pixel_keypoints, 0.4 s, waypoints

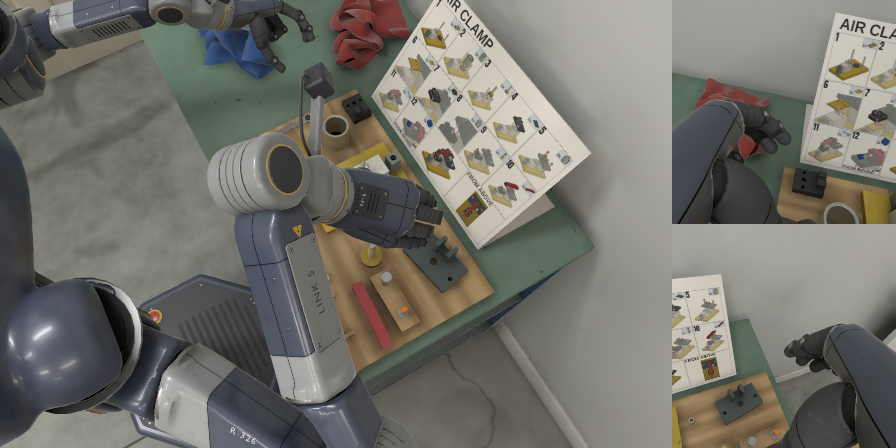R 59 -33 680, 7 -1 100, 97 23 -6, 96, tips 15 -12 123, 21 106 124, 4 106 125, -13 107 122, -28 104 102. L -79 -324 1022, 58 63 52, -56 77 -30, 70, tips 15 -4 124, 24 -89 125, 6 -89 125, -10 -40 66, -21 -39 59. Base. Camera 1049, -2 -37 -93

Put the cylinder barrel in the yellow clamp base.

R549452500501443500592474500 L451247612468343597501301592t500500500i500500500m500501500r500500499l500500500 B500500500
